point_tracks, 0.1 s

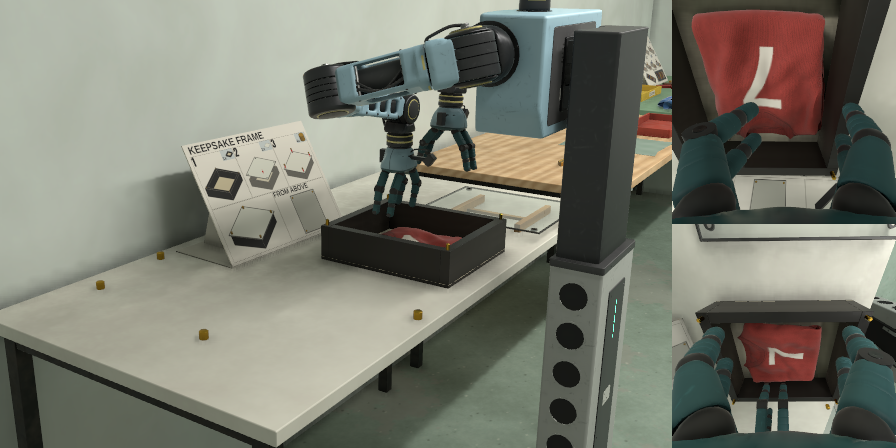R 269 -152 2004, -5 97 23, 82 17 -54, 112, tips 19 -66 131, 19 66 131, -19 66 131, -19 -66 131. L 143 -48 1887, 0 95 30, -57 24 -78, 83, tips 19 66 131, 19 -33 131, -19 -33 131, -19 66 131. Base. Camera 1446, 0 -96 -30
0: (448.8, 111.6, 1.977)
1: (421.2, 157.4, 2.040)
2: (469.3, 164.3, 1.968)
3: (0.019, -0.066, 0.131)
4: (0.019, 0.066, 0.131)
5: (-0.019, 0.066, 0.131)
6: (-0.019, -0.066, 0.131)
10: (398.4, 151.2, 1.851)
11: (385.6, 207.4, 1.846)
12: (408.3, 197.4, 1.927)
13: (0.019, 0.066, 0.131)
14: (0.019, -0.033, 0.131)
15: (-0.019, -0.033, 0.131)
16: (-0.019, 0.066, 0.131)
base: (0.000, 0.000, 0.000)

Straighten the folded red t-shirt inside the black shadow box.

0: (448.7, 111.6, 1.977)
1: (421.1, 157.4, 2.040)
2: (469.2, 164.3, 1.968)
10: (392.4, 160.6, 1.864)
11: (380.1, 216.4, 1.859)
12: (402.1, 206.1, 1.940)
